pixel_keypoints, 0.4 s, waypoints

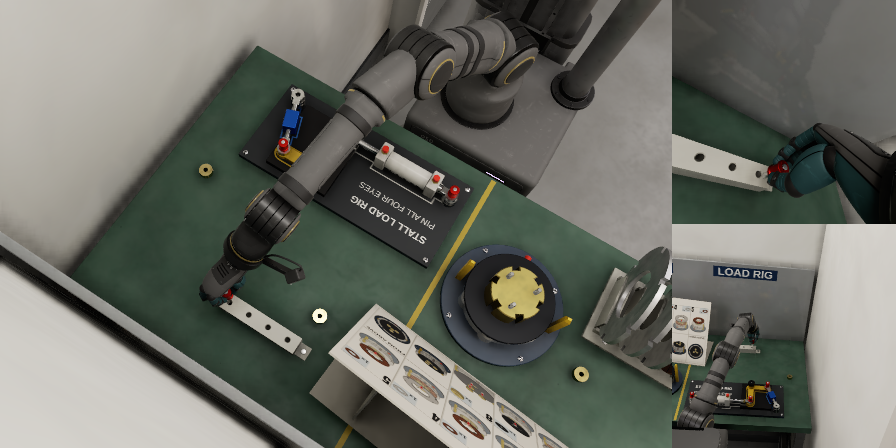R -179 115 1006, -4 34 94, -84 49 -21, 8, tips 13 29 104, 18 50 106, 3 49 105. Base. Camera 1066, 4 -33 -94

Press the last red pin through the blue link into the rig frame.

R395479478410516479398521482t501512496i499490496m500496498 B500499500
